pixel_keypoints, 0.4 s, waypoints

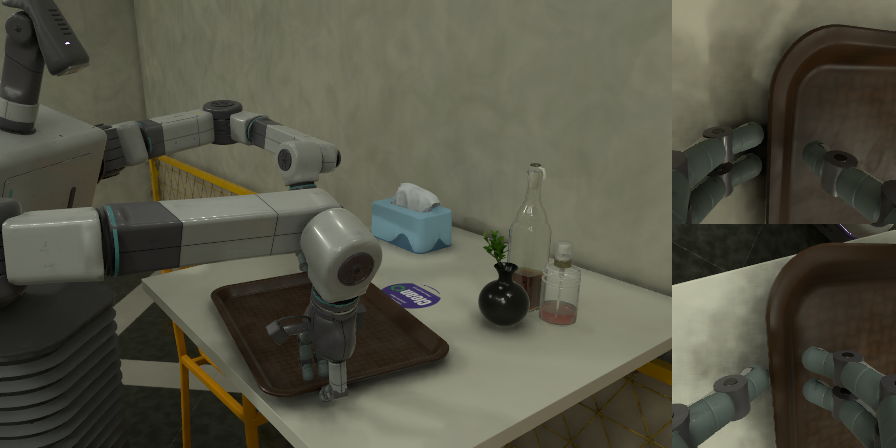R -20 221 818, -12 81 58, -38 -58 73, 21, tips 0 -18 144, 12 20 145, -12 20 145. L -43 96 1224, 15 99 -2, 36 -8 -93, 26, tips 0 21 144, 12 -21 146, -12 -22 146. Camera 476, -2 -96 -29

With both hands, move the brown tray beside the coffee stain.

R494643500489749502479719498t500499501i500500501m500500501 L470483500482568503476568498t500499501i500503501m500503501
